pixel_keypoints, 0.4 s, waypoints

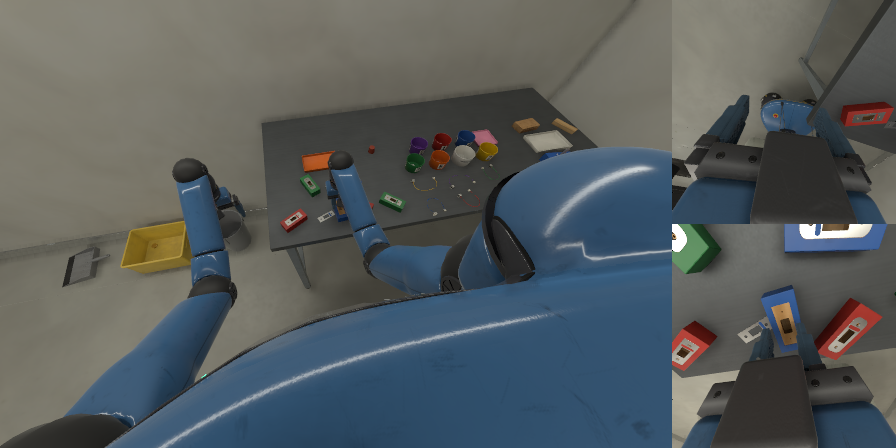R 13 -79 881, -1 49 87, 98 -16 10, 35. L -375 -23 773, 0 49 87, 92 -35 19, 94. Camera 788, 0 -49 -87

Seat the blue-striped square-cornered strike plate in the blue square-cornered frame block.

R497442494492469501503473488 L374458500
